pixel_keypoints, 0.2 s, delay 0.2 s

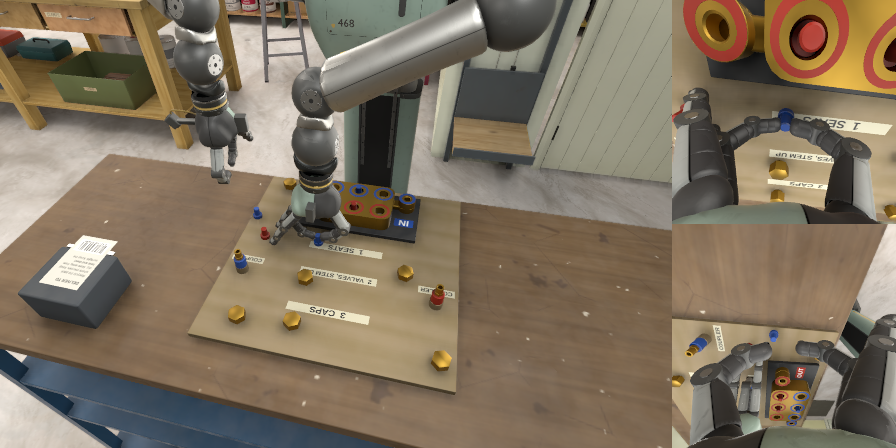R -218 -109 812, 2 67 74, 4 -74 67, 24, tips 0 -22 129, 23 100 131, 0 20 131, -23 103 129. L -38 30 804, -2 70 72, 98 16 -13, 7, tips 0 15 128, 23 -87 141, 0 -10 130, -23 -85 142. Base. Camera 618, -2 -70 -71

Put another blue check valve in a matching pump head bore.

R380345500392429503396411498t500500500i500503498m500500500r500500500 L480432477486503480476500480t500496498i500504502m500507497r500505502
